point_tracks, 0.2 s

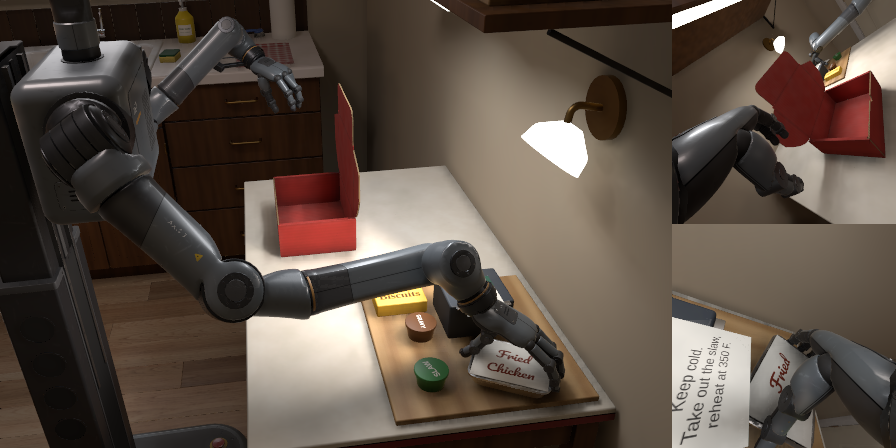R 297 239 1062, 5 88 48, 92 14 -37, 96, tips 16 -31 112, 31 121 114, 6 120 116, -19 122 113. L -136 -312 1650, 35 86 38, -72 -1 70, 62, tips 17 -8 124, 27 -86 125, 6 -86 125, -13 -40 67. Base. Camera 770, -3 -87 -49
0: (516.0, 306.6, 1.004)
1: (475.7, 356.4, 1.083)
2: (545.7, 372.0, 1.040)
3: (0.016, -0.031, 0.112)
4: (0.031, 0.121, 0.114)
5: (0.006, 0.120, 0.116)
6: (-0.019, 0.122, 0.113)
10: (265.6, 61.3, 1.605)
11: (273.5, 106.6, 1.679)
12: (293.9, 102.9, 1.622)
13: (0.017, -0.008, 0.124)
14: (0.027, -0.086, 0.125)
15: (0.006, -0.086, 0.125)
16: (-0.013, -0.040, 0.067)
base: (0.000, 0.000, 0.000)

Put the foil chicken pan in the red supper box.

0: (513.1, 309.7, 1.002)
1: (475.1, 357.1, 1.087)
2: (542.7, 378.6, 1.030)
3: (0.017, -0.025, 0.115)
4: (0.031, 0.116, 0.116)
5: (0.006, 0.119, 0.117)
6: (-0.019, 0.119, 0.114)
10: (265.6, 61.4, 1.605)
11: (273.4, 106.6, 1.679)
12: (294.0, 102.9, 1.622)
14: (0.027, -0.087, 0.125)
15: (0.006, -0.087, 0.125)
base: (0.000, 0.000, 0.001)
